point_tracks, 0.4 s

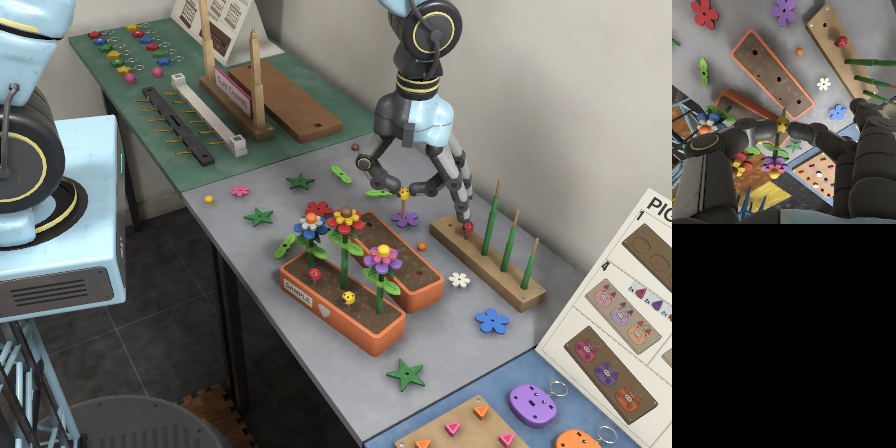R 110 -52 1019, -2 78 63, 97 16 -16, 12, tips 0 -21 158, 30 95 176, 0 15 160, -30 95 176. Camera 794, 2 -78 -63
0: (411.8, 124.1, 0.944)
1: (394.7, 188.8, 1.022)
2: (414.7, 191.8, 1.017)
3: (0.000, -0.021, 0.158)
4: (0.030, 0.095, 0.176)
5: (0.000, 0.015, 0.160)
6: (-0.030, 0.095, 0.176)

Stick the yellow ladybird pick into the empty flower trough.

0: (401.8, 167.2, 0.978)
1: (389.5, 227.2, 1.055)
2: (401.6, 229.1, 1.052)
3: (0.000, -0.015, 0.155)
4: (0.030, 0.094, 0.177)
5: (0.000, 0.007, 0.156)
6: (-0.030, 0.094, 0.177)
